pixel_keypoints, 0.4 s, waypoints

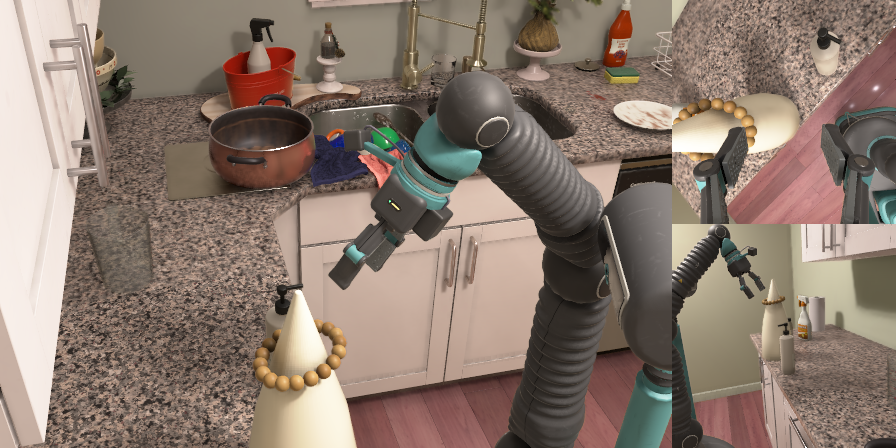R 27 51 857, -50 72 49, 52 -21 83, 66. Camera 812, 1 -84 -55

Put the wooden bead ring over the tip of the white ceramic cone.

R597413533519542518563510543
